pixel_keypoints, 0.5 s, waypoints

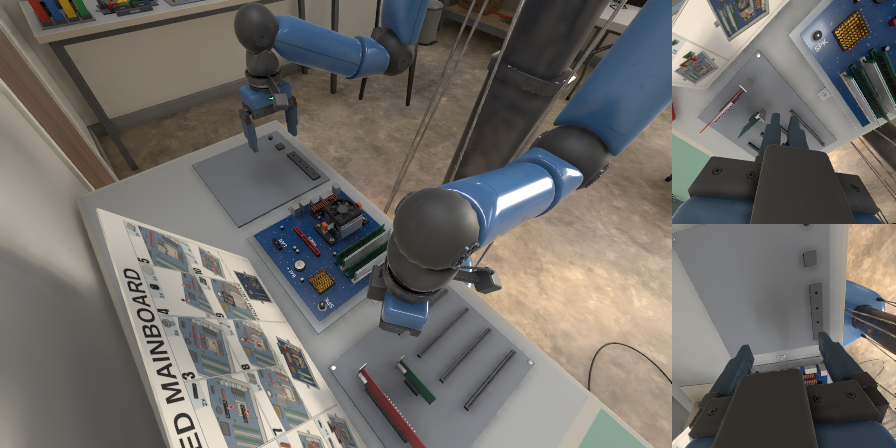R -146 -203 703, -3 62 78, 78 -47 41, 94. L 85 142 455, -3 62 78, 23 -76 61, 13. Base. Camera 556, 3 -62 -78

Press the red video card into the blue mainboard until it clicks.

R429294500 L584710326569729361553758369 B500500500
